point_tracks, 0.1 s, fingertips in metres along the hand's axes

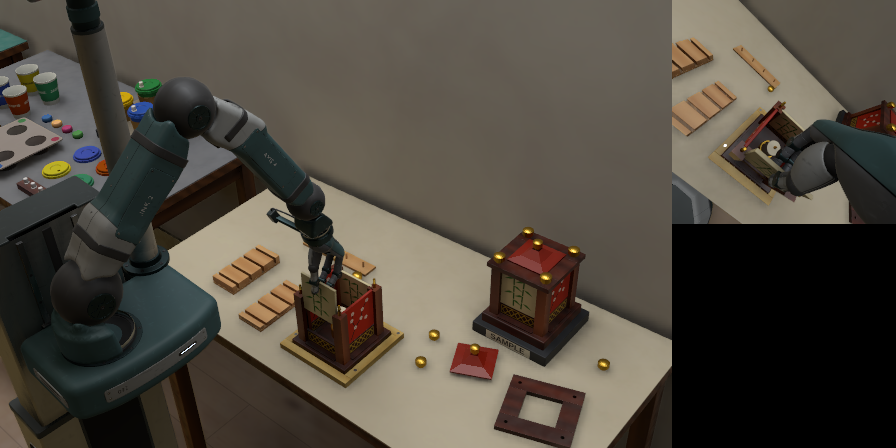R -35 132 1795, -21 93 30, 67 -9 73, 4, tips 15 37 125, 24 56 126, 6 56 125. Base. Camera 1361, -7 -81 -59
0: (329.8, 233.0, 1.759)
1: (314.3, 286.7, 1.786)
2: (322.1, 285.1, 1.804)
3 thumb: (0.015, 0.037, 0.125)
4 index: (0.024, 0.056, 0.126)
5 middle: (0.006, 0.056, 0.125)
base: (0.000, 0.000, 0.000)

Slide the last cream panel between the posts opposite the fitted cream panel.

0: (331.3, 247.5, 1.780)
1: (316.5, 300.2, 1.808)
2: (322.9, 298.8, 1.823)
3 thumb: (0.016, 0.044, 0.124)
4 index: (0.023, 0.053, 0.125)
5 middle: (0.006, 0.054, 0.124)
